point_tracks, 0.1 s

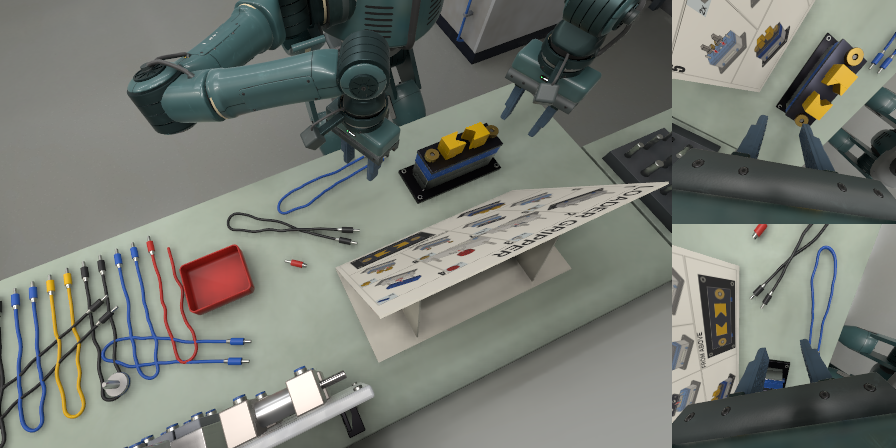R 44 -106 609, 4 41 91, -72 -62 32, 45. L 327 -183 604, 3 41 91, -71 -63 31, 45. Base. Camera 667, -4 -41 -91
0: (361.4, 116.0, 0.500)
1: (373.4, 173.7, 0.599)
2: (346.3, 153.1, 0.619)
10: (559.0, 61.8, 0.495)
11: (504.8, 109.0, 0.614)
12: (537.3, 129.0, 0.594)
base: (0.000, 0.000, 0.000)

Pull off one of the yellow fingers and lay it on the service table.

0: (358.8, 118.7, 0.499)
1: (368.9, 178.0, 0.597)
2: (346.5, 153.7, 0.620)
10: (540.1, 61.3, 0.505)
11: (492.3, 106.4, 0.625)
12: (520.0, 129.2, 0.603)
